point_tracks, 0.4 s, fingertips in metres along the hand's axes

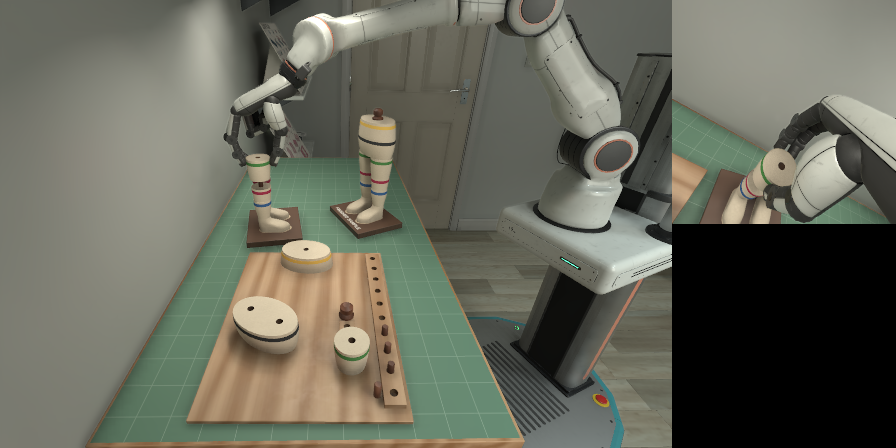R -186 -159 821, -5 88 47, -100 -7 1, 49, tips 22 31 176, 34 102 178, 9 101 177, -15 61 79, -31 59 72. Base. Camera 492, 1 -87 -50
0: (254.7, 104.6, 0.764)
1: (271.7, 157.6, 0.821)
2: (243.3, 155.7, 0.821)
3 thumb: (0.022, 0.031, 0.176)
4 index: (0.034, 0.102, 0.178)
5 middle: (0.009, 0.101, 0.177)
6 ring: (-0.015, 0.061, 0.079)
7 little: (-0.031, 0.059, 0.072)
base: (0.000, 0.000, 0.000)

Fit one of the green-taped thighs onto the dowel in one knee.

0: (255.2, 108.6, 0.769)
1: (269.3, 160.8, 0.825)
2: (247.1, 159.4, 0.826)
3 thumb: (0.024, 0.049, 0.172)
4 index: (0.033, 0.093, 0.176)
5 middle: (0.009, 0.093, 0.175)
6 ring: (-0.014, 0.061, 0.079)
